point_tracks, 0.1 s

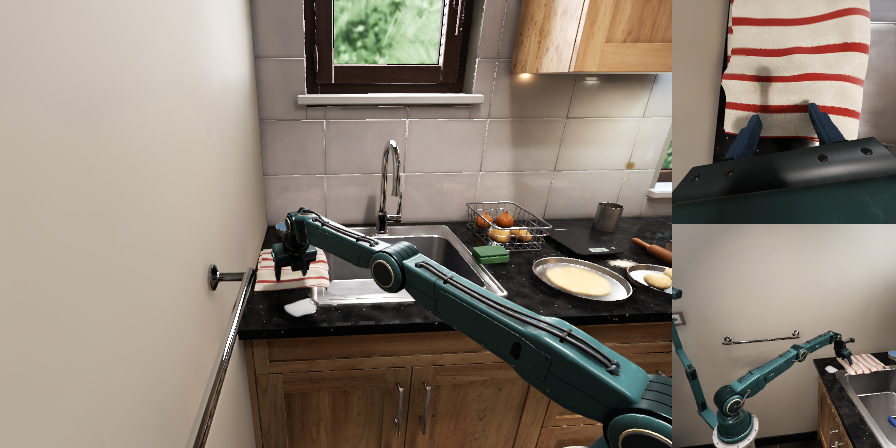R -127 139 1014, -18 65 74, 93 -14 34, 65. Camera 1404, 0 -93 -38
0: (294.2, 246.6, 0.925)
1: (275.3, 275.1, 0.999)
2: (304.6, 269.6, 1.028)

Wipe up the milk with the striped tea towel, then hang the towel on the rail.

0: (294.1, 251.7, 0.932)
1: (275.4, 279.6, 1.006)
2: (304.5, 274.0, 1.035)
